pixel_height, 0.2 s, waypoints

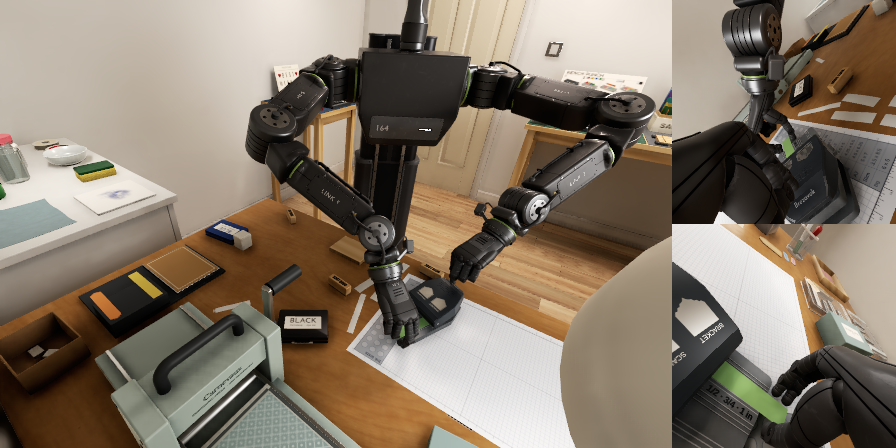R 141 503 417, 0 100 0, 43 0 -90, 24, tips 12 21 104, 20 57 106, 6 57 106, -8 34 55, -18 33 50. L 267 444 506, -16 98 -9, 85 19 48, 0, tips 18 -37 67, 15 -40 105, 5 -37 63, -9 -34 55, -19 -32 50. Base. Camera 520, 2 53 85, 100 -4 0

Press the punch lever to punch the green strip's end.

R397331017500500500501t500500500i500500500m500500500r500500500l500500500 L453285059500500500500t500500500i500500500m500500500r500500500l500500501 B500500500
